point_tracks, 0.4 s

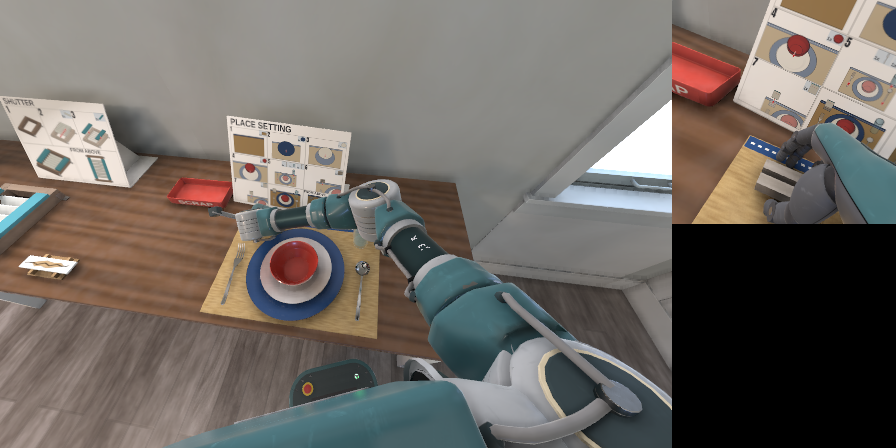R -276 6 779, -34 49 81, 14 -82 56, 46, tips 15 16 125, 24 77 126, 6 77 126, -10 41 61, -22 40 55. Base. Camera 664, 0 -58 -82
0: (257.6, 205.8, 0.682)
1: (252.2, 232.8, 0.760)
2: (258.7, 217.1, 0.797)
3: (0.015, 0.016, 0.125)
4: (0.024, 0.077, 0.126)
5: (0.006, 0.077, 0.126)
6: (-0.010, 0.041, 0.061)
7: (-0.022, 0.040, 0.055)
base: (0.000, 0.000, 0.000)

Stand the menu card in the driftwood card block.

0: (257.8, 202.9, 0.670)
1: (252.3, 230.7, 0.748)
2: (258.9, 214.8, 0.785)
3: (0.015, 0.015, 0.125)
6: (-0.010, 0.040, 0.066)
7: (-0.021, 0.039, 0.060)
